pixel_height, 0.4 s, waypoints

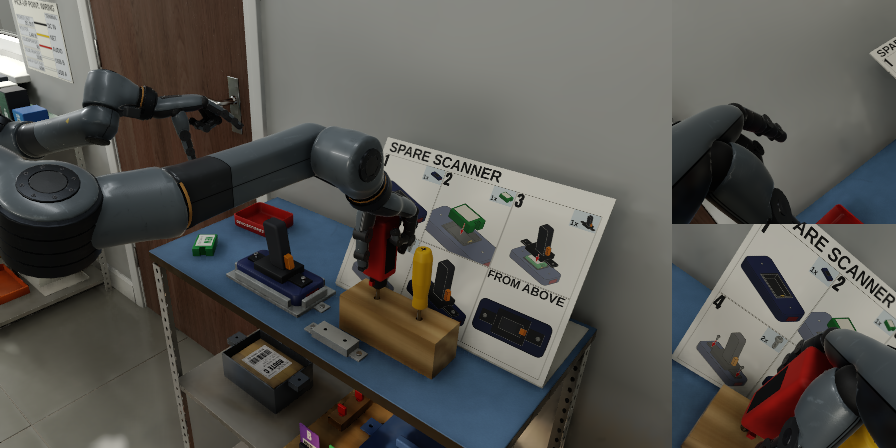R 73 449 770, -3 100 3, 69 0 72, 66, tips 17 5 123, 27 88 125, 6 88 125, -13 40 66. L -249 376 1097, 49 86 12, -72 48 -51, 71, tips 17 13 122, 29 -105 123, 6 -43 75, -13 -40 66. Base. Camera 610, 0 46 89, 100 0 0

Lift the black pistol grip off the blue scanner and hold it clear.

R377195253502500502501t500500500i500501500m500500500r500500501 L213139233500500500499t501500500i500500500m500500500r500500501 B500500500
